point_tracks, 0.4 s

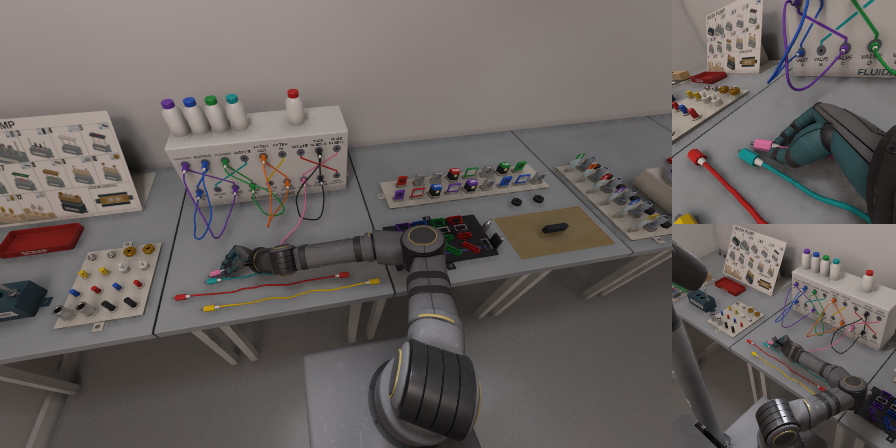R -305 123 757, -74 62 26, -35 -68 64, 0, tips 13 29 104, 14 47 106, 6 37 62. Base. Head -10 51. Camera 676, 0 -63 -78
0: (252.5, 241.7, 0.727)
1: (223.6, 271.2, 0.751)
2: (222.9, 265.3, 0.764)
3: (0.013, 0.029, 0.104)
4: (0.014, 0.047, 0.106)
5: (0.006, 0.037, 0.062)
base: (0.000, 0.000, 0.000)
head: (-0.174, 0.889)

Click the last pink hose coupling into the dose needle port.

0: (252.8, 241.6, 0.726)
1: (223.9, 271.1, 0.750)
2: (223.2, 265.4, 0.763)
3: (0.013, 0.036, 0.102)
4: (0.014, 0.040, 0.103)
5: (0.006, 0.037, 0.057)
